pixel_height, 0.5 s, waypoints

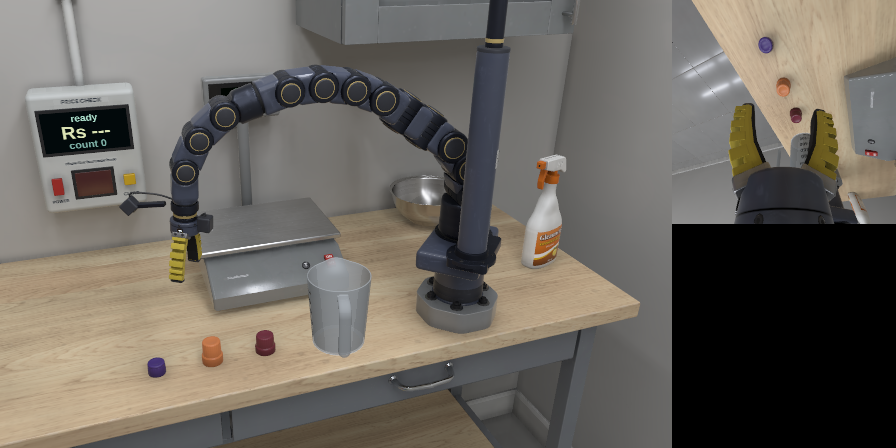R -255 520 964, -7 100 -2, 14 3 99, 59. Camera 721, 0 42 91, 100 -1 0

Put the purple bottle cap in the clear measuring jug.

R150338073500485504499
